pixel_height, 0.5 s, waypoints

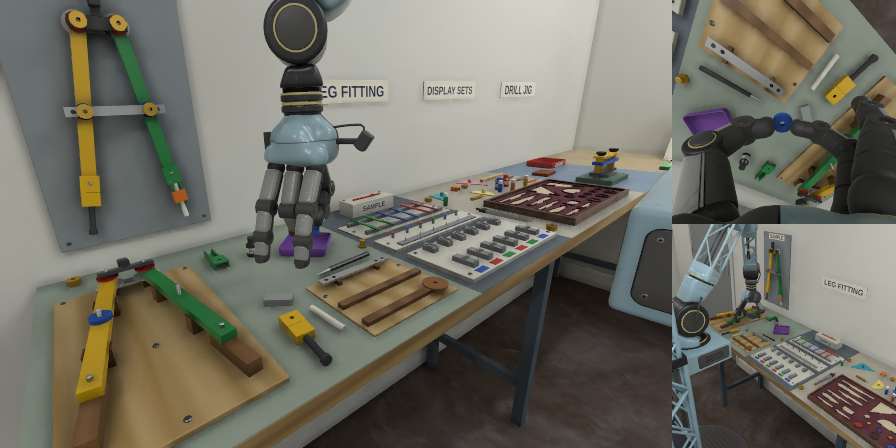R -48 186 522, 0 100 -1, -34 0 -94, 18, tips 0 -23 158, 30 96 176, 0 18 160, -30 96 176. Camera 297, -1 33 95, 100 4 0

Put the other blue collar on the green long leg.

R231239111500470501485t500505498i500498500m500493496r500499500
